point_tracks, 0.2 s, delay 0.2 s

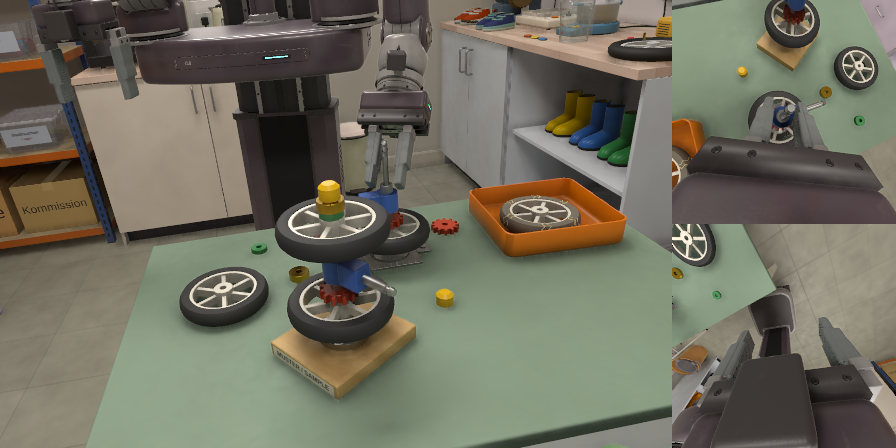R -354 -197 756, 9 89 45, -99 2 16, 94. L 69 -64 712, -16 97 -20, -93 -8 35, 31. Camera 394, -9 -89 -45
0: (70.6, 2.9, 0.702)
1: (132.1, 88.2, 0.747)
2: (61.8, 92.7, 0.765)
10: (396.1, 98.1, 0.735)
11: (367.3, 176.2, 0.720)
12: (402.3, 177.9, 0.703)

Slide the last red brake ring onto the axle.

0: (70.6, 2.7, 0.702)
1: (132.1, 88.1, 0.747)
2: (61.8, 92.6, 0.764)
10: (396.7, 89.1, 0.729)
11: (358.9, 167.3, 0.720)
12: (411.8, 169.7, 0.693)
